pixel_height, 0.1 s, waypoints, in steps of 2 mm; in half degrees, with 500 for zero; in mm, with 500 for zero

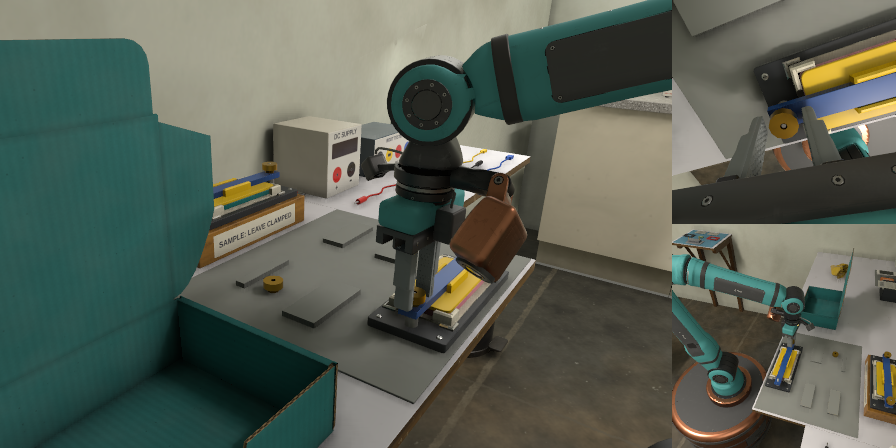R 102 301 564, -1 100 0, 63 1 78, 36. Camera 1160, 1 36 93, 100 -3 0

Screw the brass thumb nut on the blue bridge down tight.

R413291429500489500500
